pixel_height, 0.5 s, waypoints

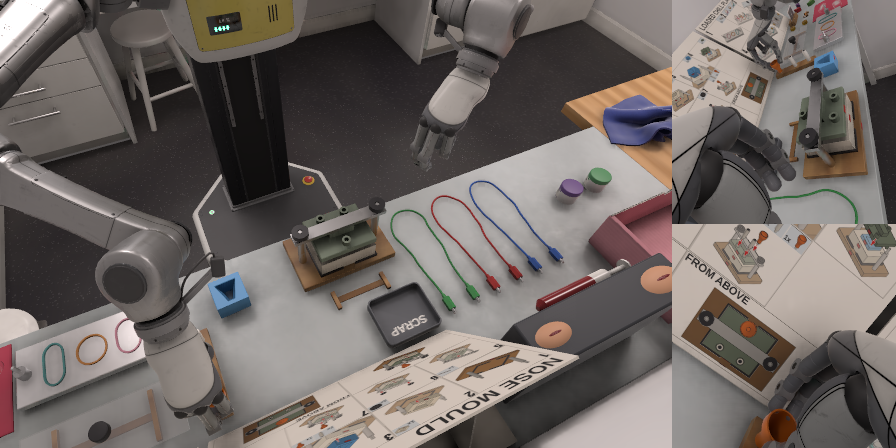R -168 657 170, 0 100 0, 42 0 -91, 25, tips 15 29 134, 26 69 136, 7 71 135, -11 46 60. L 175 542 558, 0 100 0, 57 0 82, 39, tips 14 -23 134, 25 -79 135, 6 -78 135, -11 -44 71. Base. Camera 716, 1 81 59, 100 -1 0

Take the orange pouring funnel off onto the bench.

R214395057500500500485t498509498i500497499m500495498r500500500 L430150174500500500501t500500500i500501500m500500500r500500500 B500500500
